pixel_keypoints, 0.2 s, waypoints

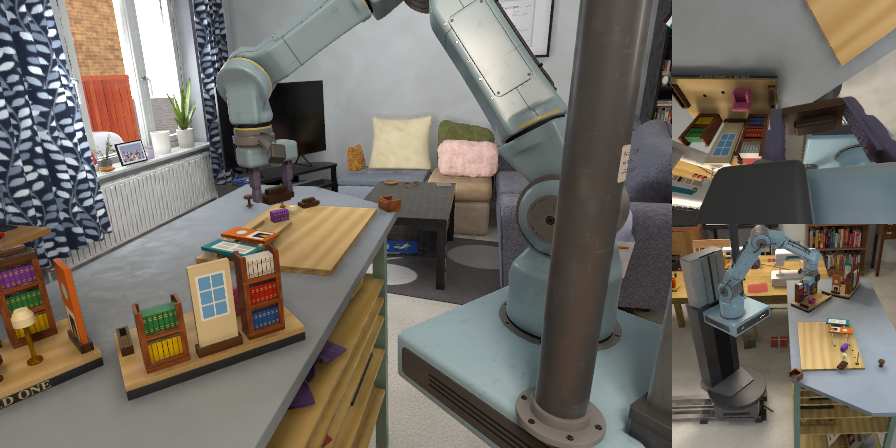R -134 -52 807, 5 94 33, 72 -26 64, 56. Camera 393, -4 -95 -32

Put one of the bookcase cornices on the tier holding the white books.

R407350428396467434434454429
